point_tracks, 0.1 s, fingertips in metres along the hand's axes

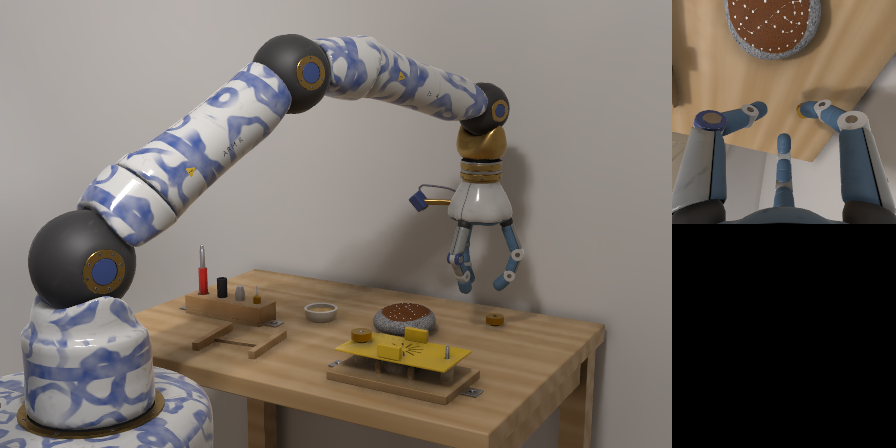R 209 82 1400, 0 98 21, 68 -16 72, 44, tips 0 -30 146, 26 15 146, -26 15 146. Base. Camera 454, -1 -98 -21
0: (479.2, 198.7, 1.375)
1: (464.4, 283.2, 1.377)
2: (489.0, 274.5, 1.423)
3 thumb: (0.000, -0.030, 0.146)
4 index: (0.026, 0.015, 0.146)
5 middle: (-0.026, 0.015, 0.146)
base: (0.000, 0.000, 0.000)

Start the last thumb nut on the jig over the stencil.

0: (494.2, 208.6, 1.401)
1: (486.4, 292.6, 1.398)
2: (496.4, 281.3, 1.456)
5 middle: (-0.025, 0.014, 0.146)
